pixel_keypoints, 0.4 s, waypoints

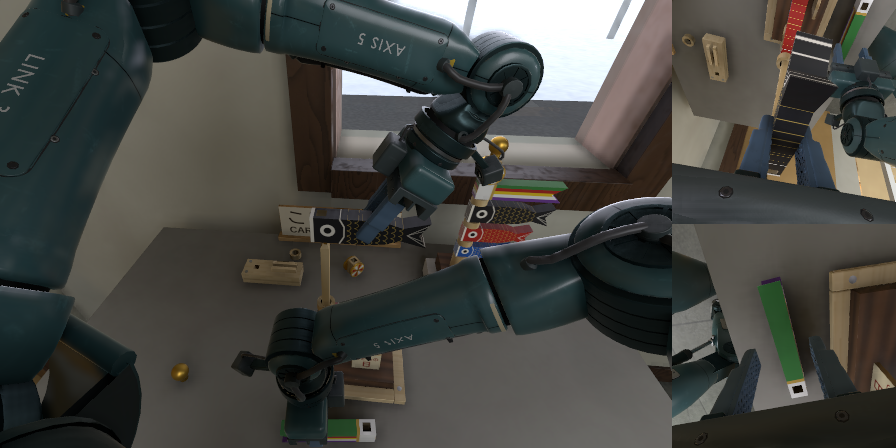R -29 291 471, 6 77 63, 1 -63 77, 48. L 40 1 403, -49 65 57, -8 62 -78, 21. Base. Camera 595, 0 -78 -63

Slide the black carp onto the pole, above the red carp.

R471732500 L580486661528574660528560614
